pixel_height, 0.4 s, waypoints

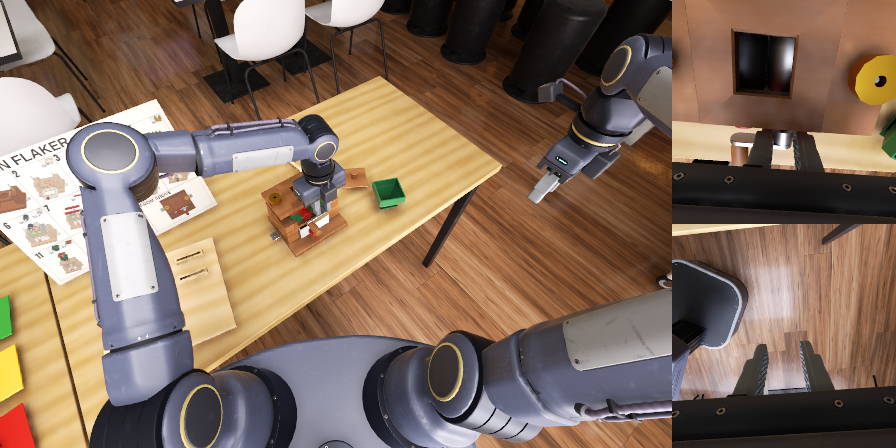R 370 434 349, 0 100 0, 81 0 59, 32. L -35 625 443, 1 100 0, 80 -1 60, 18. Base. Camera 733, 0 84 54, 100 0 0

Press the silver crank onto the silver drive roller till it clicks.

R543188299 L319206108500500500482
